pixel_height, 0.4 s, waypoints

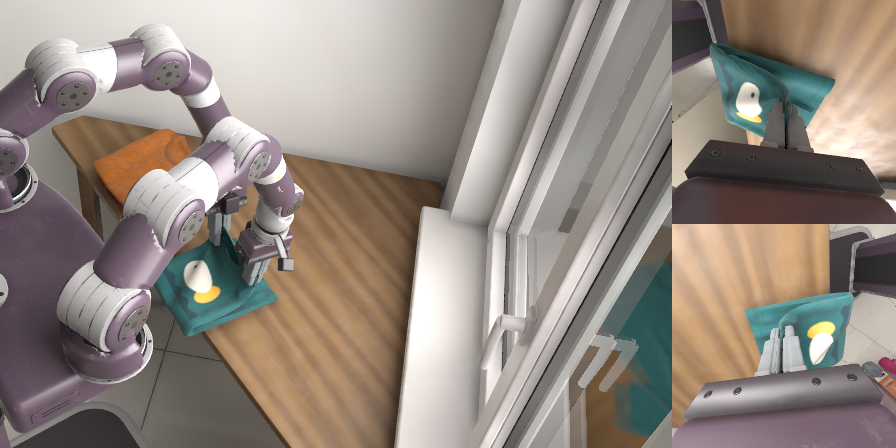R 18 1516 1125, -18 98 -9, -81 -20 -56, 7. L -56 1524 1222, 1 95 -32, 81 18 55, 7. Base. Camera 1604, 9 76 64, 99 -12 0

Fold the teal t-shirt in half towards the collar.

R258279060493500510498 L223240056493500510497 B500500500
